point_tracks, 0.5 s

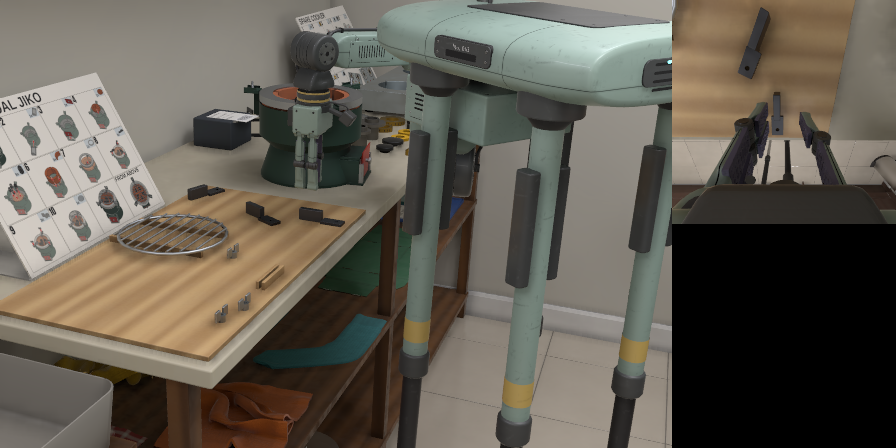R -48 -94 1714, -3 93 36, 34 -32 88, 40. Base. Camera 606, 3 -94 -35
0: (312.0, 115.7, 1.671)
1: (304.8, 179.6, 1.688)
2: (316.1, 171.1, 1.741)
base: (0.000, 0.000, 0.000)

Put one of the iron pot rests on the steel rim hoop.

0: (312.9, 124.0, 1.665)
1: (305.6, 188.0, 1.680)
2: (316.9, 179.6, 1.733)
